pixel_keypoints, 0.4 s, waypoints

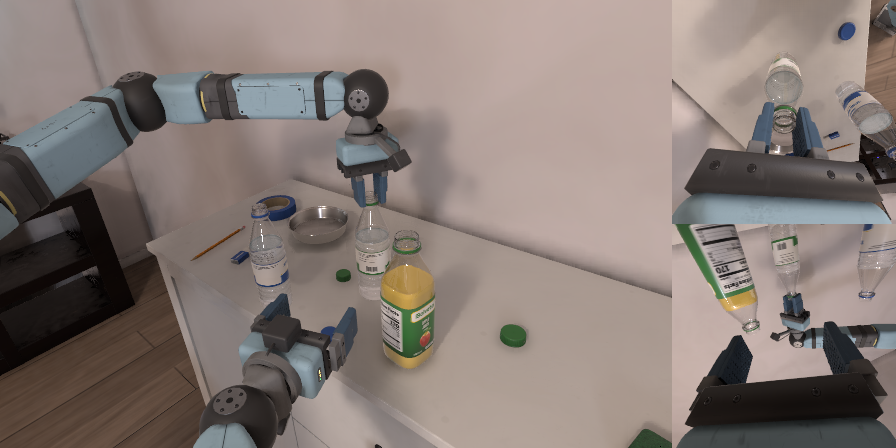R -28 122 579, 40 -46 79, -91 -12 39, 88. L 59 -50 776, 9 88 47, -96 20 -19, 26. Camera 538, -9 -88 -47

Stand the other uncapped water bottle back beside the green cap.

R431740500 L530356500513461497551450503
